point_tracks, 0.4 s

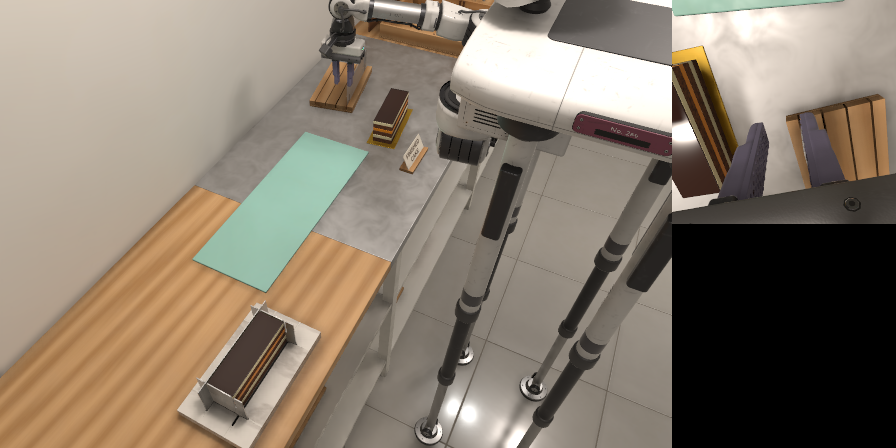R 21 -408 1490, 2 67 74, -94 -23 24, 28. Base. Camera 984, -2 -67 -74
0: (341.9, 39.7, 1.402)
1: (350.5, 80.6, 1.484)
2: (334.6, 77.8, 1.496)
base: (0.000, 0.000, 0.000)

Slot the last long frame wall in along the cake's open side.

0: (352.1, 17.7, 1.477)
1: (359.9, 57.4, 1.561)
2: (344.7, 55.2, 1.572)
